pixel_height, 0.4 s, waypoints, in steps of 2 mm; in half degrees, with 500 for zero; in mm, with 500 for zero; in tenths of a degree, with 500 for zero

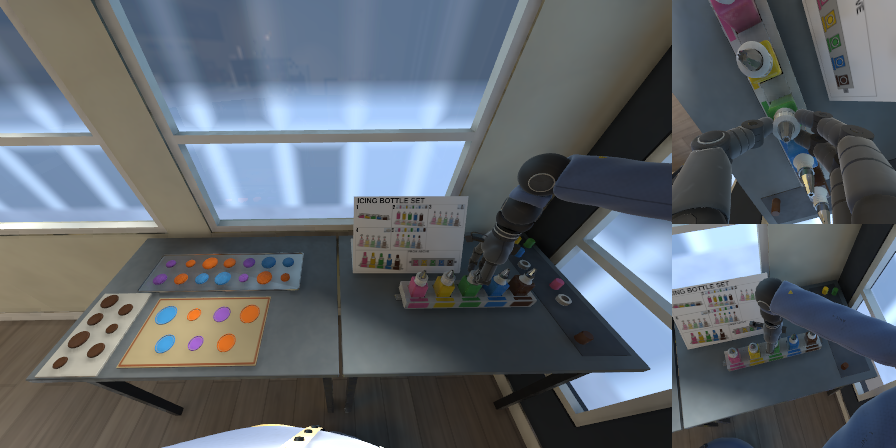R 450 600 432, 0 100 -1, 43 1 90, 25, tips 0 -24 176, 15 23 178, -15 24 178. Base. Camera 1526, 0 66 75, 100 1 0

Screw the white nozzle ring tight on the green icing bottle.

R476273463500500500506t500496500i500504500m500504500 B500500500
